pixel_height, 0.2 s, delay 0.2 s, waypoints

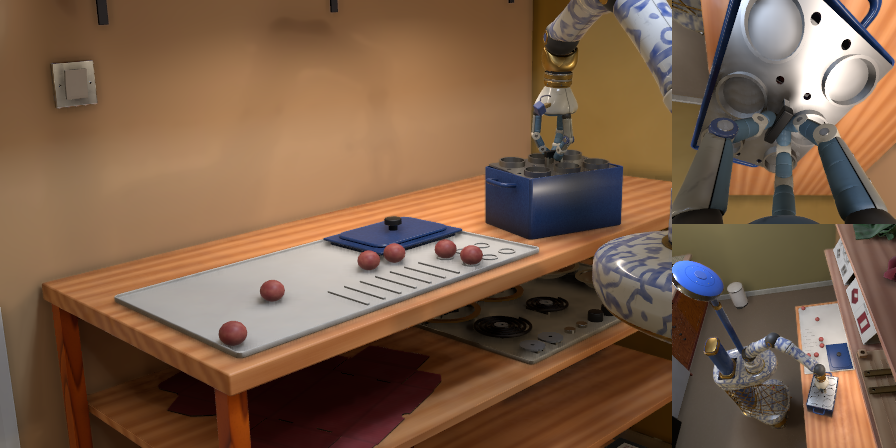R 463 343 1922, -4 99 10, -41 -10 91, 5, tips 0 -19 146, 5 3 146, -6 3 146. Base. Camera 505, -1 25 97, 100 4 0

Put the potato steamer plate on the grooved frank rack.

R551158148499500498511t500521489i476485479m524486480 B500500500
